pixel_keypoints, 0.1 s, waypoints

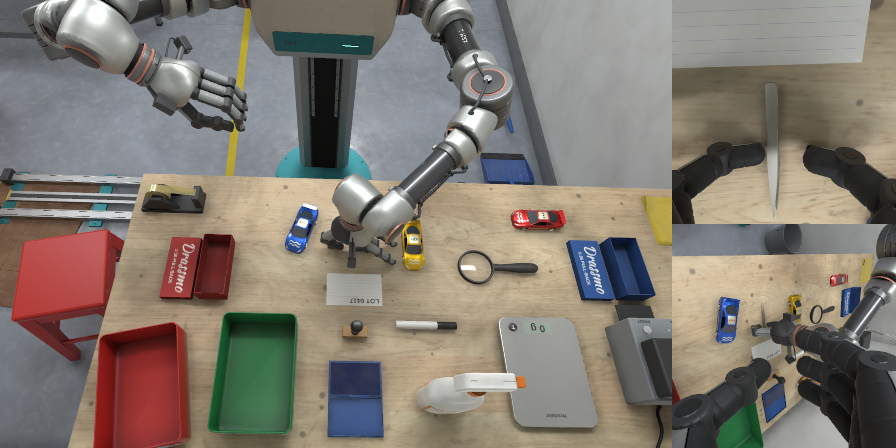R -185 -186 744, 68 35 64, 73 -31 -61, 19, tips 0 -19 145, 23 18 146, 0 18 146, -23 18 146. L 32 60 1004, -3 47 88, -99 -12 3, 26, tips 0 23 129, 23 -103 129, 0 -21 131, -23 -103 129. Base. Camera 921, 3 -47 -88

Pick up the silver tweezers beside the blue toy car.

R333286500t500500500i500500501m500500501r500500501 L519521467507553471523556471t500500500i500500500m500500500r500500500
